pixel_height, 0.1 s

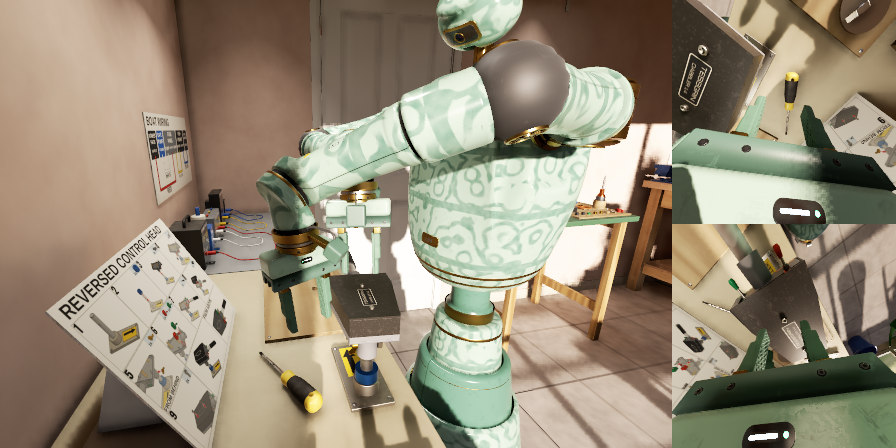R 43 239 552, 3 99 -16, 98 -6 -18, 44. L -45 289 466, 11 99 3, -85 10 -52, 50. Base. Camera 455, 0 28 96, 100 1 0

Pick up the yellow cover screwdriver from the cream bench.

R358265216495464506500 L300335121476489493500 B500500500
